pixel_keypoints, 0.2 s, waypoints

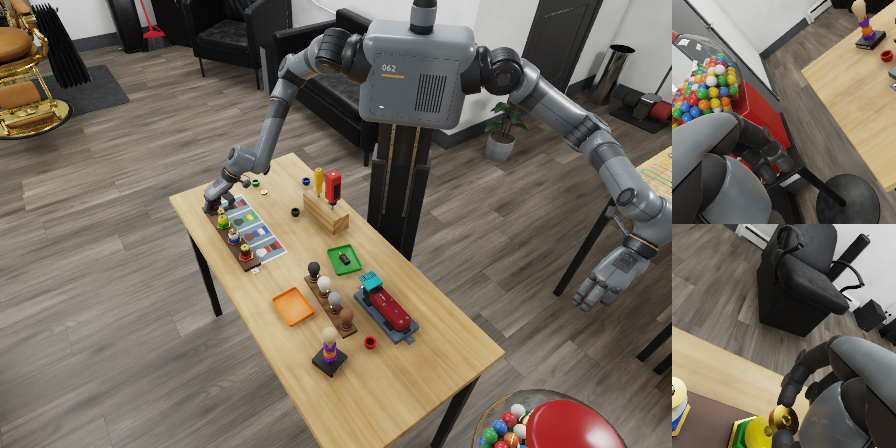R -402 -40 1461, 0 73 69, -95 22 -24, 9, tips 17 28 107, 25 62 109, 6 44 66, -13 42 58. L 588 164 968, -2 72 69, 77 -43 47, 58, tips 17 -10 124, 27 -84 125, 6 -85 125, -13 -40 66. Base. Camera 1064, 1 -72 -69

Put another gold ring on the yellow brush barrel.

R378442502388482501383484503t501502499i500495498m500500500r500499501 L776553500760591502742618498t500500500i500500500m500499500r500500499 B500500500
